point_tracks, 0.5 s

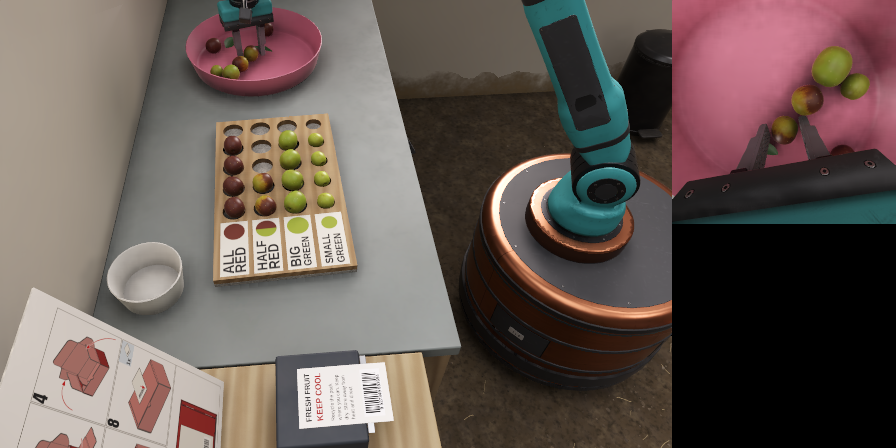R -198 -402 1239, 0 65 76, -93 29 -24, 41. Camera 721, 0 -64 -77
0: (243.2, 0.7, 1.148)
1: (262.6, 47.7, 1.247)
2: (237.3, 53.2, 1.232)

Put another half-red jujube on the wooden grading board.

0: (243.2, 1.1, 1.147)
1: (261.4, 48.1, 1.246)
2: (238.6, 53.2, 1.233)
